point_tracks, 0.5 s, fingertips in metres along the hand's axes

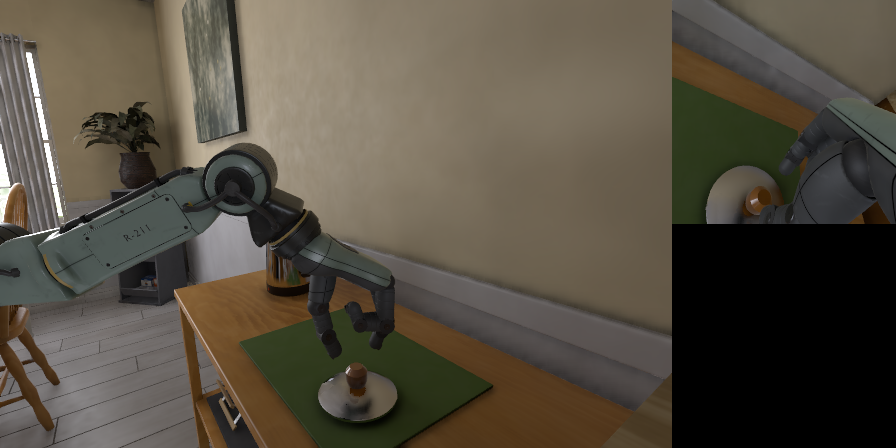R 26 158 483, 7 98 19, 97 -11 23, 22, tips 20 27 149, 20 85 150, 8 52 89, -14 48 80. Camera 337, -5 -98 -18
0: (349.2, 254.3, 0.460)
1: (339.2, 342.5, 0.478)
2: (369.1, 336.8, 0.488)
3 thumb: (0.020, 0.027, 0.149)
4 index: (0.020, 0.085, 0.150)
5 middle: (0.008, 0.052, 0.089)
6 ring: (-0.014, 0.048, 0.080)

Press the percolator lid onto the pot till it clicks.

0: (350.6, 280.1, 0.467)
1: (340.9, 366.3, 0.484)
2: (370.2, 360.2, 0.494)
4 index: (0.019, 0.085, 0.150)
5 middle: (0.007, 0.052, 0.089)
